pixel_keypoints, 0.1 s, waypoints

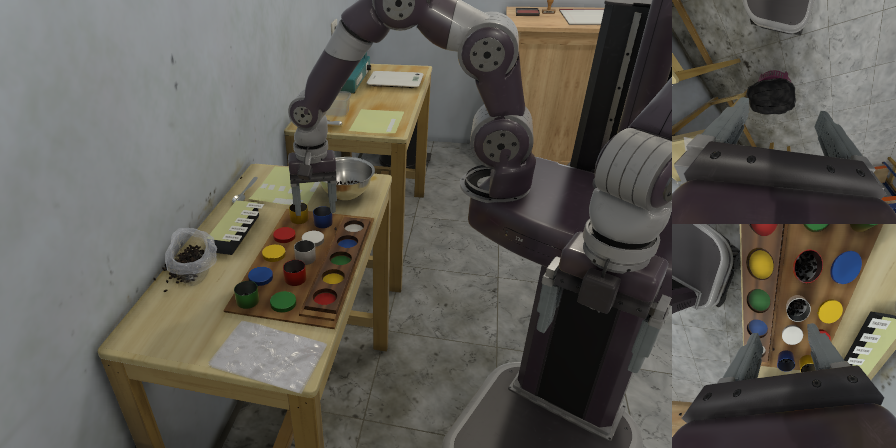R -45 -38 1170, 4 83 56, -100 8 -5, 64. L 300 134 636, 4 83 55, 77 32 -55, 94. Base. Camera 755, -4 -83 -55

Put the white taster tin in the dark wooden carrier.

R473402505496474504458479504 L775544502802698502703635501 B500500500
